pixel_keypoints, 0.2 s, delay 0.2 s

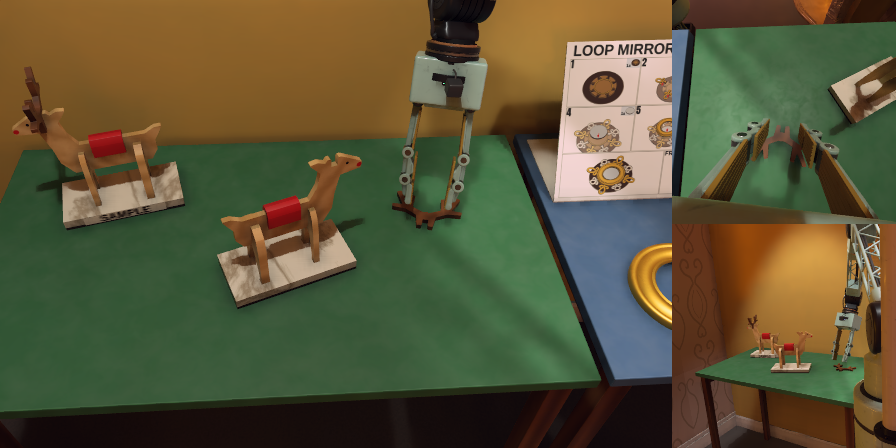R 171 -59 1118, -9 92 38, -98 -15 12, 59. Camera 856, 1 -68 -73

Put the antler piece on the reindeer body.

R599380518612478517569470517
